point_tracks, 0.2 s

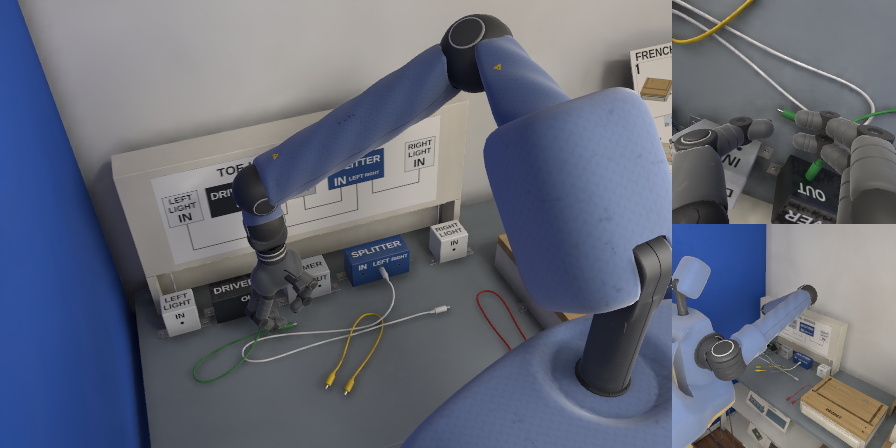R -103 194 1363, 11 75 65, -77 48 -42, 23, tips 0 -23 158, 15 22 160, -15 22 160. Base. Camera 1030, -6 -78 -63
0: (276.6, 274.8, 1.286)
1: (294.5, 309.1, 1.372)
2: (278.1, 320.0, 1.354)
3: (0.000, -0.023, 0.158)
4: (0.015, 0.022, 0.160)
5: (-0.015, 0.022, 0.160)
base: (0.000, 0.000, 0.000)

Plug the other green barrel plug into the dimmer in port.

0: (276.2, 281.5, 1.296)
1: (295.0, 313.8, 1.384)
2: (279.1, 325.3, 1.367)
3: (0.000, -0.024, 0.158)
5: (-0.015, 0.023, 0.160)
